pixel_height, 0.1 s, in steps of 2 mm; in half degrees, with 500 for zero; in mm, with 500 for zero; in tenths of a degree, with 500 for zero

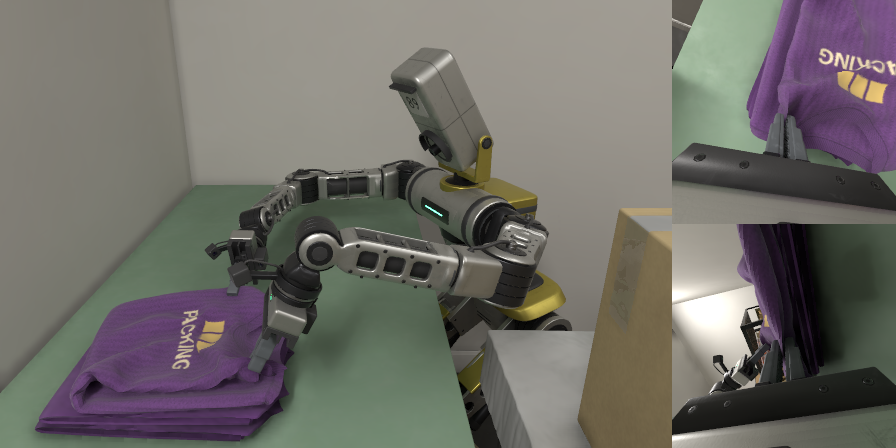R -204 500 878, -9 31 -94, 3 95 31, 6. L -126 481 644, -46 89 -4, -9 0 100, 4. Base. Camera 1371, -1 38 92, 100 2 0

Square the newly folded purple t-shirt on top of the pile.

R233291437500500500499 L255361445500500500497 B500500500
